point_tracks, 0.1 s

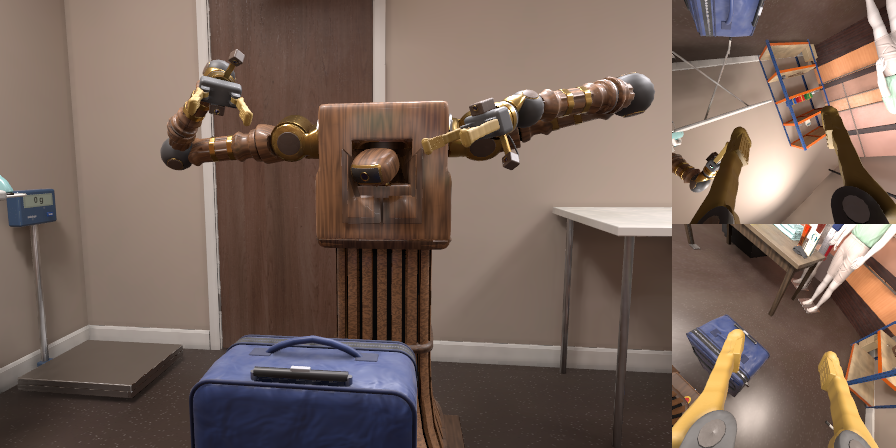R -228 -222 954, 20 58 -79, -93 -14 -34, 92. L 200 -148 866, -82 38 -43, 46 1 -89, 88. Camera 947, -1 -99 -12
0: (218.7, 88.8, 1.049)
1: (247.6, 116.6, 0.973)
2: (190.2, 104.3, 0.935)
10: (492.5, 121.2, 0.917)
11: (468.1, 135.8, 0.818)
12: (427.7, 144.6, 0.913)

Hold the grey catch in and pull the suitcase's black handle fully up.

0: (222.0, 98.7, 1.018)
1: (250.8, 128.4, 0.943)
2: (195.5, 131.1, 0.924)
10: (479.2, 129.4, 0.901)
11: (448.1, 146.6, 0.810)
12: (418.8, 162.7, 0.898)
